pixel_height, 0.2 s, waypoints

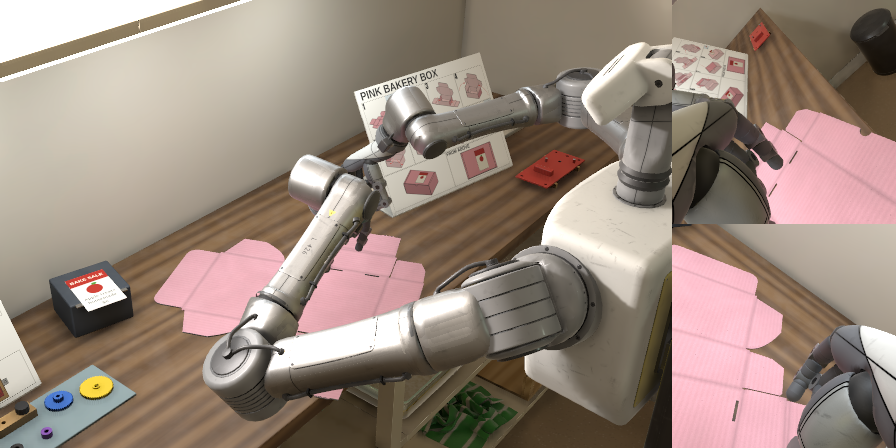R 71 908 1573, 8 98 -18, -82 17 55, 30, tips 14 19 122, 16 82 124, 6 47 80, -11 44 72. L 31 892 1367, -14 99 10, -60 0 -80, 53, tips 11 -3 134, 16 -99 135, 7 -47 80, -10 -43 71. Base. Camera 1063, 1 52 86, 100 -2 0

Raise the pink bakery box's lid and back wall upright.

R362206154500500500501t500500500i500500500m500499500r499499500 L344255171500500500499t500500500i500500500m500500500r500500500 B503470527
